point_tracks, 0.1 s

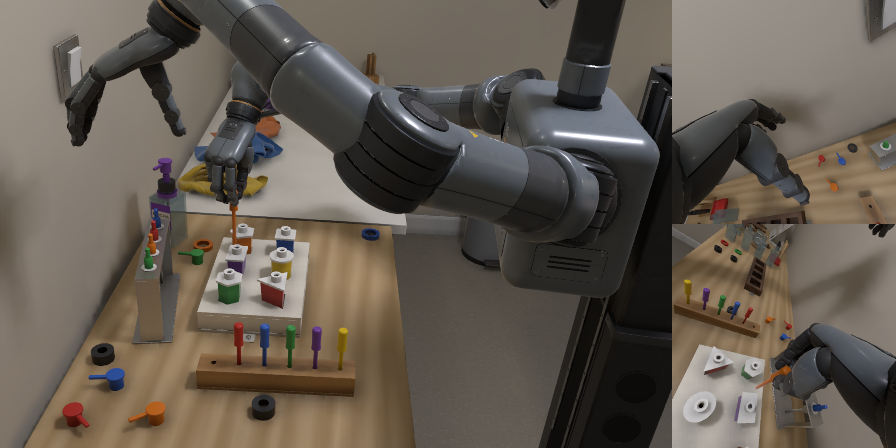R -187 -53 1208, -6 88 47, -41 40 -82, 7, tips 17 34 123, 25 58 125, 6 57 125, -14 43 56. L -265 -124 846, -6 88 47, 98 -4 21, 96, tips 17 13 122, 29 -106 123, 6 -107 125, -18 -107 121. Base. Camera 764, 6 -88 -47
0: (232.5, 132.2, 1.152)
1: (237.2, 191.4, 1.219)
2: (229.2, 196.8, 1.197)
3: (0.017, 0.034, 0.123)
4: (0.025, 0.058, 0.125)
5: (0.006, 0.057, 0.125)
6: (-0.014, 0.043, 0.056)
10: (121.2, 31.6, 0.790)
11: (175.9, 125.9, 0.858)
12: (82.0, 126.9, 0.834)
13: (0.017, 0.013, 0.122)
14: (0.029, -0.106, 0.123)
15: (0.006, -0.107, 0.125)
16: (-0.018, -0.107, 0.121)
base: (0.000, 0.000, 0.000)

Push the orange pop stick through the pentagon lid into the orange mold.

0: (236.0, 122.3, 1.199)
1: (239.7, 180.3, 1.263)
2: (234.1, 184.1, 1.247)
3: (0.017, 0.043, 0.121)
4: (0.025, 0.053, 0.123)
5: (0.006, 0.052, 0.123)
6: (-0.013, 0.042, 0.056)
10: (121.3, 31.6, 0.790)
11: (175.9, 125.9, 0.858)
12: (82.0, 126.9, 0.834)
